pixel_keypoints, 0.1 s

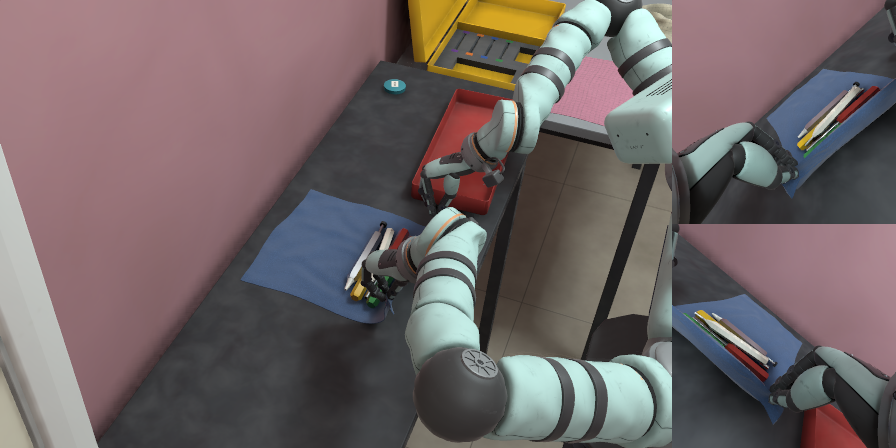R 164 -25 1384, -7 82 57, -90 -30 32, 0, tips 12 33 105, 18 41 105, 4 42 105. L 76 101 1244, 6 65 76, 90 29 -32, 0, tips 13 -34 104, 18 -44 106, 4 -43 105. Base. Camera 978, 1 -74 -67

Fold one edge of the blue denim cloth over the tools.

R593373504589470504578465504t504530485i497481490m501492495 L532513505540592505527586505t503473486i498519490m500508496 B500500500
